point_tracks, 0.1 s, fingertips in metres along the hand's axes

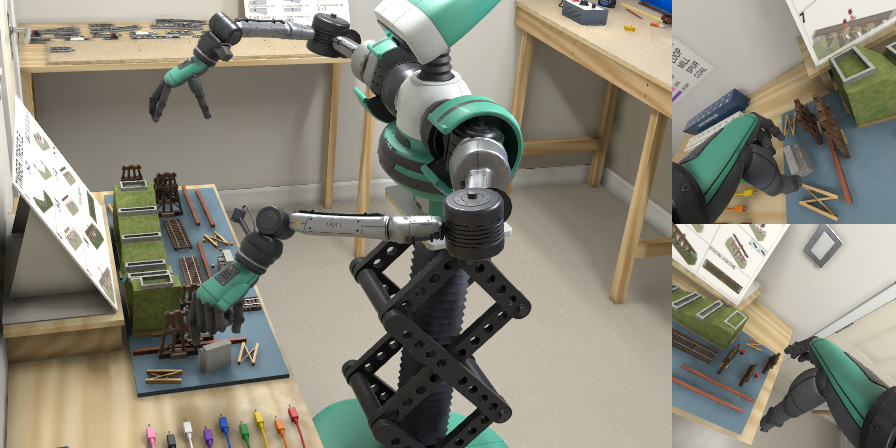R -355 -250 2111, -6 89 46, -96 8 -27, 96, tips 15 -12 123, 21 106 124, 4 106 125, -13 107 122, -28 104 102. L -207 187 1587, -6 89 46, 83 -21 51, 40, tips 15 -9 125, 15 -84 125, 6 -44 74, -10 -40 66, -21 -39 60. Base. Camera 981, 6 -89 -46
0: (179.5, 63.7, 2.057)
1: (205.6, 113.0, 2.127)
2: (154.9, 115.4, 2.095)
3 thumb: (0.015, -0.012, 0.123)
4 index: (0.021, 0.106, 0.124)
5 middle: (0.004, 0.106, 0.125)
6 ring: (-0.013, 0.107, 0.122)
7 little: (-0.028, 0.104, 0.102)
10: (215.3, 271.3, 1.532)
11: (230.7, 326.7, 1.602)
12: (199.5, 336.0, 1.571)
13 thumb: (0.015, -0.009, 0.125)
14 index: (0.015, -0.084, 0.125)
15 middle: (0.006, -0.044, 0.074)
16 ring: (-0.010, -0.040, 0.066)
17 little: (-0.021, -0.039, 0.060)
base: (0.000, 0.000, 0.000)

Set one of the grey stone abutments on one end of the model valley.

10: (215.2, 278.7, 1.538)
11: (230.6, 333.5, 1.609)
12: (199.4, 343.0, 1.578)
14 index: (0.015, -0.085, 0.126)
17 little: (-0.020, -0.039, 0.060)
